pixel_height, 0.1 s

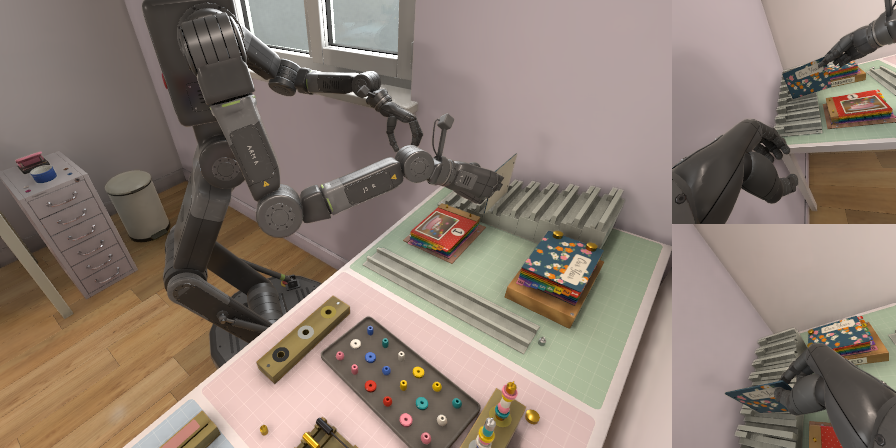R 340 482 782, 64 43 64, 68 8 -73, 0, tips 15 40 124, 17 52 125, 6 44 64, -10 41 57, -22 41 51. L 170 528 1062, 5 93 -37, -94 18 30, 31, tips 15 -24 124, 21 -70 125, 4 -69 125, -12 -70 122, -28 -72 109. Base. Camera 644, -4 60 80, 100 7 0

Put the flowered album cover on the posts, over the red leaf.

R482187162500500500500t502510497i502490496m500500499r499500500l500501499 L403146116i500500500m500500500l500500500 B500500500
